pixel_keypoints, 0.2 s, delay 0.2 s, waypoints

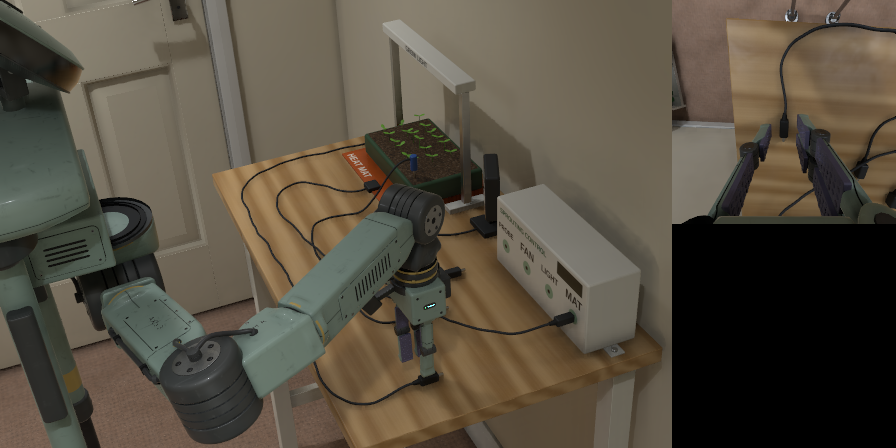R 122 191 1412, 10 83 54, -38 -48 80, 32. Camera 1811, -9 -84 -54

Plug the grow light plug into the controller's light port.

R579601502590715502575684502
